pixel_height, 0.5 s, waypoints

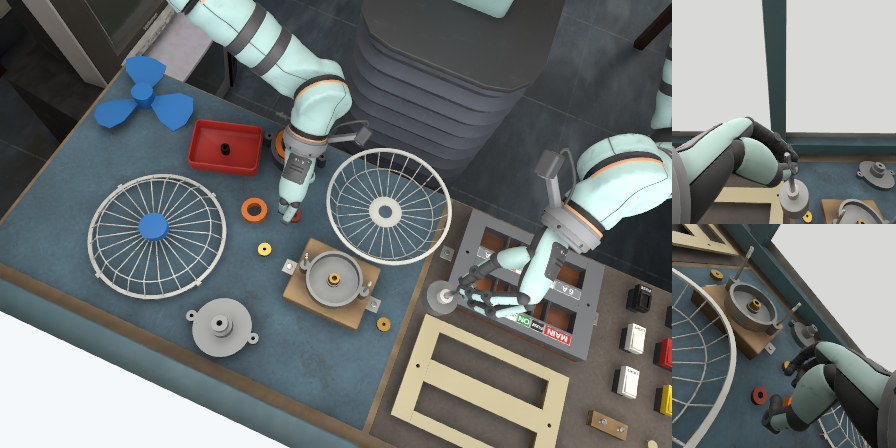R 10 705 309, 0 100 0, -39 0 -92, 18, tips 14 18 91, 14 61 91, 5 36 62. L 216 519 132, -70 72 2, 3 1 100, 0, tips 13 -33 104, 20 -44 105, 6 -47 105. Base. Camera 756, 10 93 37, 99 -11 0

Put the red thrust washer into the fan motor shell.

R294208033500500500499t500500500i500500500m500500499 L468285238500500500500t500488495i499503499m499508496 B500500500
